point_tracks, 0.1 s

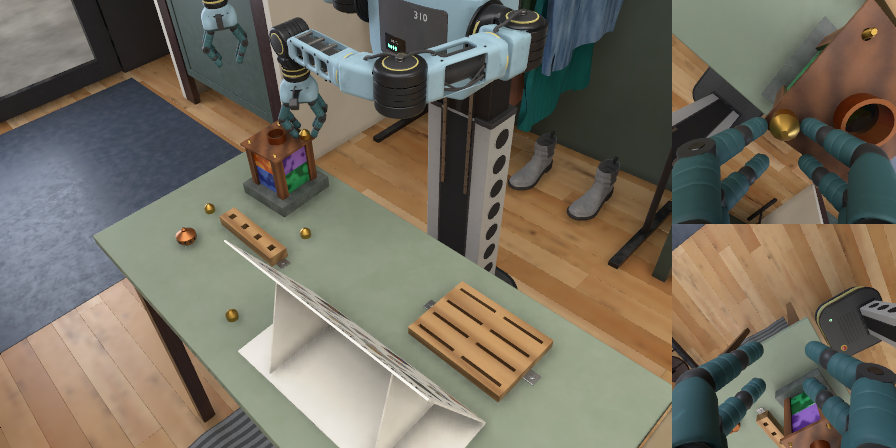R -270 -420 1450, 9 73 67, 98 -20 8, 34, tips 18 -25 132, 19 26 131, -19 25 131, -19 -25 131. L -71 -223 1336, 10 72 69, -99 2 12, 27, tips 18 21 131, 19 -22 131, -19 -21 131, -19 21 131. Base. Camera 895, -10 -73 -67
0: (216.4, 8.8, 1.369)
1: (216.8, 57.7, 1.448)
2: (238.2, 53.8, 1.452)
3: (0.018, -0.025, 0.132)
4: (0.019, 0.026, 0.131)
5: (-0.019, 0.025, 0.131)
6: (-0.019, -0.025, 0.131)
10: (296.8, 80.5, 1.253)
11: (294.5, 127.0, 1.339)
12: (314.4, 126.1, 1.333)
13: (0.018, 0.021, 0.131)
14: (0.019, -0.022, 0.131)
15: (-0.019, -0.021, 0.131)
16: (-0.019, 0.021, 0.131)
base: (0.000, 0.000, 0.000)

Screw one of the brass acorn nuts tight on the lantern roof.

0: (216.4, 8.8, 1.369)
1: (216.9, 57.6, 1.448)
2: (238.2, 53.8, 1.452)
4: (0.019, 0.025, 0.131)
10: (296.9, 80.5, 1.253)
11: (296.7, 126.9, 1.338)
12: (312.3, 126.2, 1.333)
13: (0.018, 0.017, 0.131)
14: (0.019, -0.017, 0.131)
15: (-0.019, -0.017, 0.131)
16: (-0.019, 0.017, 0.131)
